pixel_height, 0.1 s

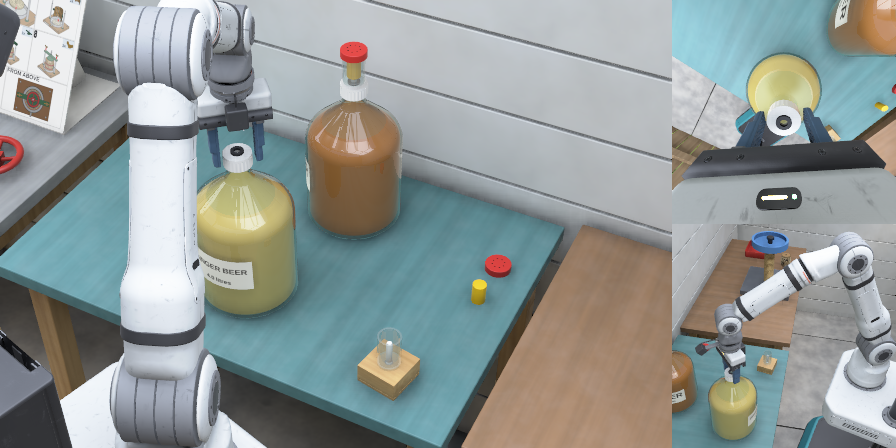R -164 1069 1361, 0 100 0, 97 0 24, 55. Camera 1353, -1 67 75, 100 1 0

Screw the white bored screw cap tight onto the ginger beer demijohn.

R237154283500445500500
